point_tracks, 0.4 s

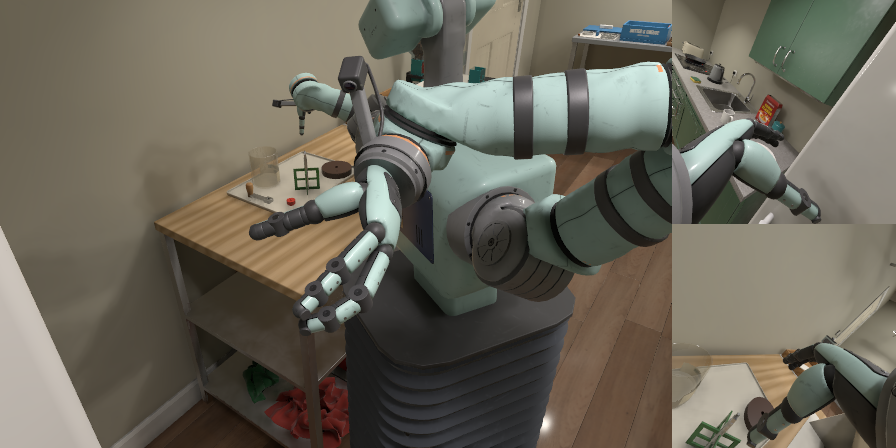R -93 -303 1505, -9 63 77, 11 -76 64, 81, tips 13 -10 103, 20 89 104, 6 90 105. L -37 30 361, -87 46 -17, -42 -51 75, 81, tips 13 10 103, 18 -89 104, 3 -89 105. Base. Camera 779, -4 -85 -53
0: (305.1, 85.7, 1.412)
1: (300.8, 131.0, 1.473)
2: (306.0, 109.2, 1.537)
3: (0.013, -0.010, 0.103)
4: (0.020, 0.089, 0.104)
5: (0.006, 0.090, 0.105)
10: (425.2, 188.8, 0.382)
11: (260.5, 228.8, 0.399)
12: (309.9, 311.1, 0.324)
13: (0.013, 0.010, 0.103)
14: (0.018, -0.089, 0.104)
15: (0.003, -0.089, 0.105)
base: (0.000, 0.000, 0.000)

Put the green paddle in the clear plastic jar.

0: (303.3, 88.6, 1.435)
1: (300.8, 133.0, 1.490)
2: (305.2, 116.1, 1.551)
3: (0.013, 0.001, 0.104)
4: (0.020, 0.075, 0.105)
5: (0.006, 0.079, 0.105)
10: (425.3, 188.8, 0.382)
11: (260.5, 229.0, 0.399)
12: (310.0, 311.5, 0.323)
